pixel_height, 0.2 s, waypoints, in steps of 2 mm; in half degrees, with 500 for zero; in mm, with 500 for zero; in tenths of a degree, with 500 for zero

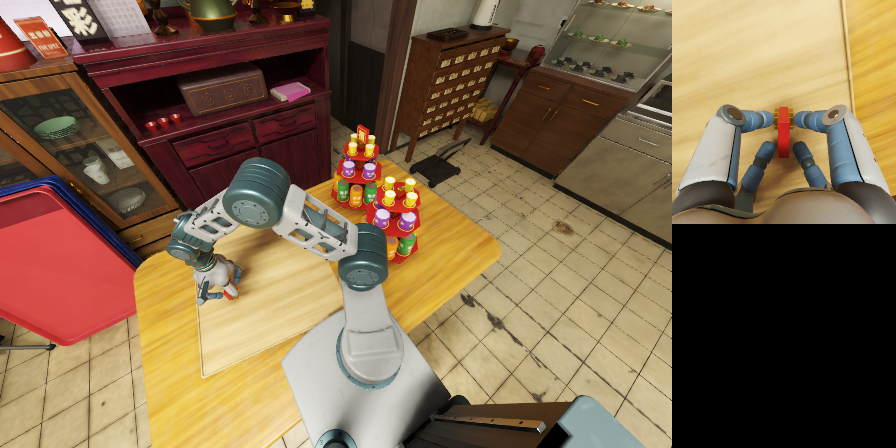R -359 722 314, 0 100 0, -78 0 62, 44, tips 0 -32 158, 31 0 157, 0 31 157, -31 0 158. Base. Camera 1545, 0 78 63, 100 0 0

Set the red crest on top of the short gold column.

R228288406500501500498t500501500i500500500m500500500r501500500 B500500500
